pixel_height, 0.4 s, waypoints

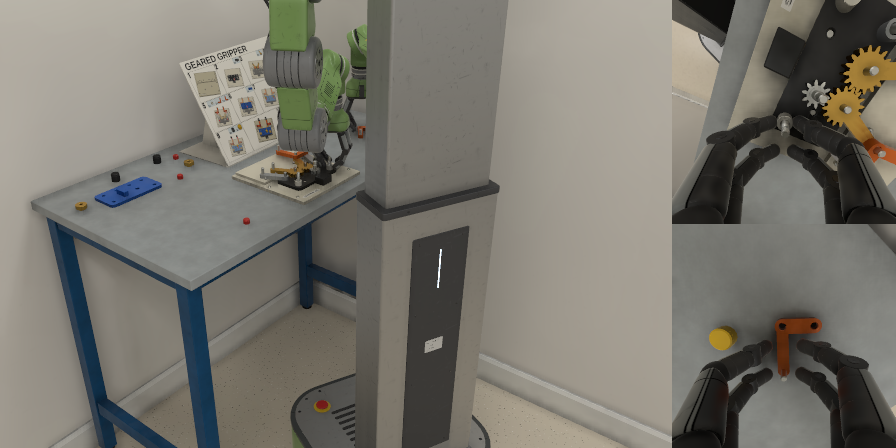R 71 746 1986, 0 100 0, 100 0 -2, 26, tips 18 -20 147, 18 22 147, -18 21 147, -18 -22 147. L -16 744 1711, 0 100 0, -97 0 26, 16, tips 19 16 147, 18 -15 146, -18 -12 146, -18 12 145. Base. Camera 776, 0 48 88, 100 1 0

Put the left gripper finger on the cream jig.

R360130012500500500483t500510500i500491500m500491500r500508500 L330158038500500500514t500508500i500492500m500488501r500511501 B500500500
